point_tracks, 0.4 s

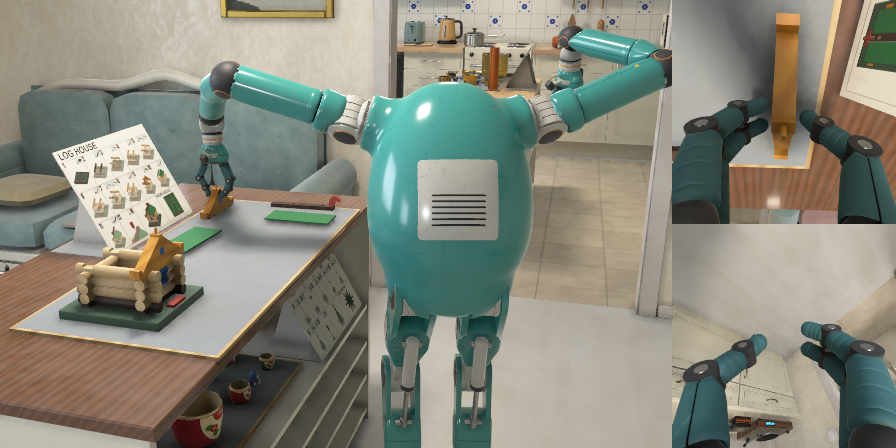R 678 -318 2257, 12 82 55, -50 -43 75, 34, tips 0 -26 145, 12 25 147, -12 25 147. L -356 -95 2291, 1 95 30, -95 -8 29, 31, tips 0 24 146, 12 -23 146, -12 -24 147. Base. Camera 669, -1 -95 -30
0: (568.6, 76.0, 2.191)
1: (573.5, 117.2, 2.237)
2: (560.2, 111.3, 2.277)
3: (0.000, -0.026, 0.145)
4: (0.012, 0.025, 0.147)
5: (-0.012, 0.025, 0.147)
10: (212.8, 151.3, 2.254)
11: (207.3, 190.3, 2.298)
12: (222.9, 191.5, 2.283)
13: (0.000, 0.024, 0.146)
14: (0.012, -0.023, 0.146)
15: (-0.012, -0.024, 0.147)
base: (0.000, 0.000, 0.000)

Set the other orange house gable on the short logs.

0: (568.7, 76.1, 2.191)
1: (573.6, 117.2, 2.237)
2: (560.1, 111.2, 2.278)
3: (0.000, -0.026, 0.146)
10: (212.9, 153.3, 2.256)
11: (207.6, 192.3, 2.300)
12: (222.8, 193.5, 2.285)
13: (0.000, 0.022, 0.146)
14: (0.012, -0.021, 0.147)
15: (-0.012, -0.021, 0.147)
